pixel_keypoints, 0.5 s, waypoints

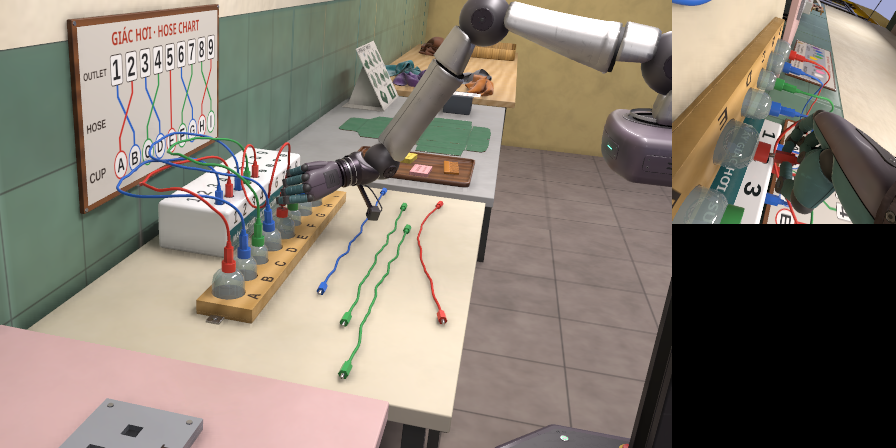R -120 -52 1432, -94 20 27, -23 21 -95, 0, tips 14 36 105, 19 57 107, 6 45 63, -11 43 55, -22 42 50. Base. Camera 566, 6 -93 -35

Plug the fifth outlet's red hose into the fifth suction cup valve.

R495440500442458498440460502t506519489i504480487m500500500r501500500l501499501 B500500500
